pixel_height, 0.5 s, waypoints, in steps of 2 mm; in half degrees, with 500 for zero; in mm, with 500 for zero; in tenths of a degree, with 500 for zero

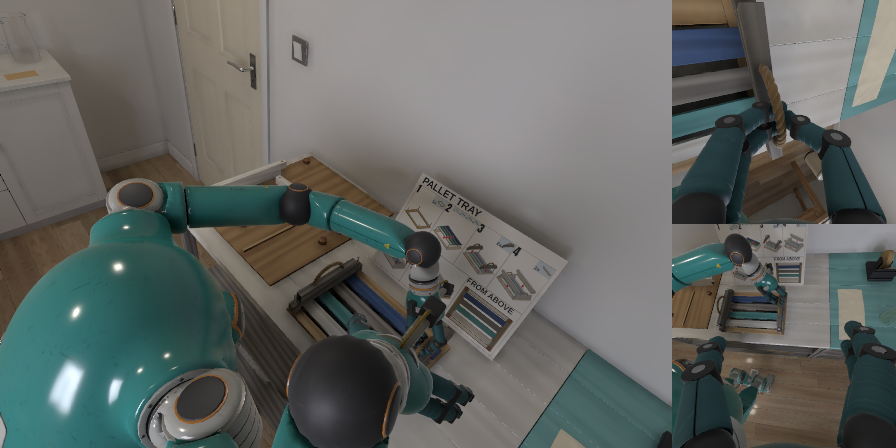R 127 425 252, 41 73 54, 76 6 -65, 126, tips 0 -75 146, 12 74 147, -12 74 147. L 271 742 469, 22 92 -34, 50 -40 -77, 0, tips 0 3 144, 12 -5 145, -12 -3 146. Base. Camera 1683, 7 66 75, 99 -10 0

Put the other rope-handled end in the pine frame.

R405359629 L424353459t500493496i500504498m500507497 B500500500
